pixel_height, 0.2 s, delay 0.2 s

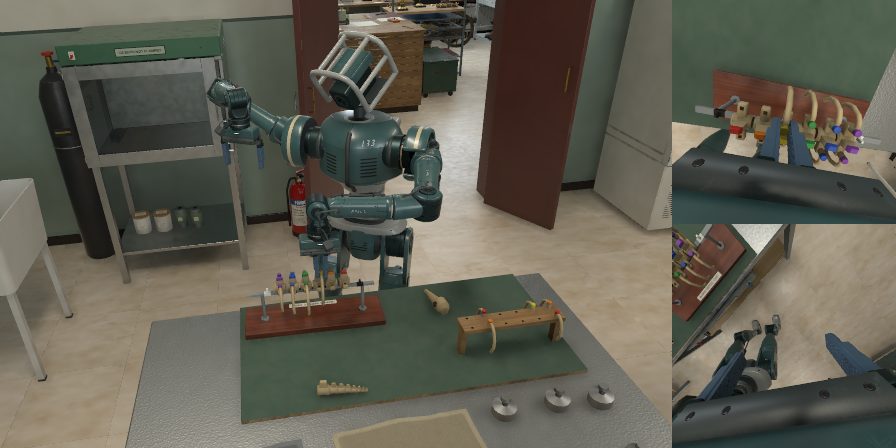R -316 665 1608, 0 100 0, -93 0 36, 110. L -73 879 1288, 0 100 -4, -100 0 -10, 11. Base. Camera 1079, -2 49 87, 100 3 0

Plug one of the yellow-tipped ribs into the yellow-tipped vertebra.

R244162415 L318275189500496501489
